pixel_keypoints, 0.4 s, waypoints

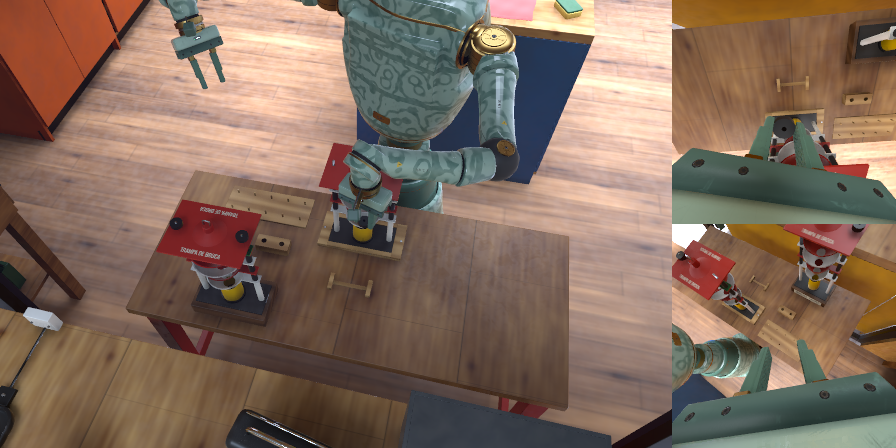R -309 -358 1352, 29 85 43, -86 43 -27, 36. L 67 -9 1266, 3 57 82, -85 -42 31, 28. Base. Camera 1365, -3 -57 -82

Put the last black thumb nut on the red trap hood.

R357213500 L506371540503414538511430535 B500500500
